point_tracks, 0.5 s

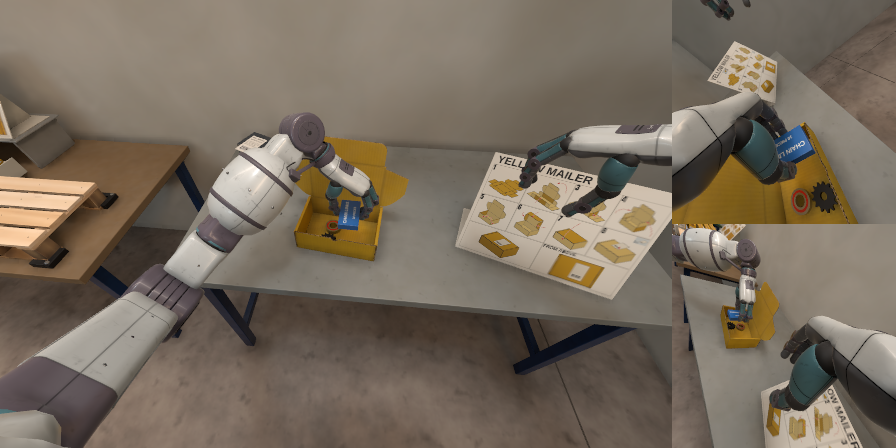R 404 -59 501, -9 57 82, -59 -69 42, 64, tips 21 16 153, 30 100 155, 6 100 154. L 38 -35 733, 1 61 79, -99 -11 10, 49, tips 21 -23 153, 29 -92 154, 5 -93 154. Base. Head 3 49. Camera 1496, 0 -65 -76
0: (608.9, 138.9, 0.403)
1: (570.8, 206.5, 0.484)
2: (529.5, 177.7, 0.519)
3: (0.021, 0.016, 0.153)
4: (0.030, 0.100, 0.155)
5: (0.006, 0.100, 0.154)
10: (350.4, 177.8, 0.638)
11: (336.5, 209.0, 0.736)
12: (361.5, 211.6, 0.729)
13: (0.021, -0.023, 0.153)
14: (0.029, -0.092, 0.154)
15: (0.005, -0.093, 0.154)
base: (0.000, 0.000, 0.000)
head: (0.060, 0.859)

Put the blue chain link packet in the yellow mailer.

0: (609.2, 139.0, 0.403)
1: (571.0, 206.7, 0.483)
2: (529.4, 177.6, 0.518)
4: (0.030, 0.100, 0.154)
10: (356.2, 177.4, 0.645)
11: (344.6, 208.2, 0.744)
12: (363.9, 211.3, 0.735)
13: (0.023, -0.047, 0.148)
14: (0.029, -0.077, 0.151)
15: (0.006, -0.084, 0.152)
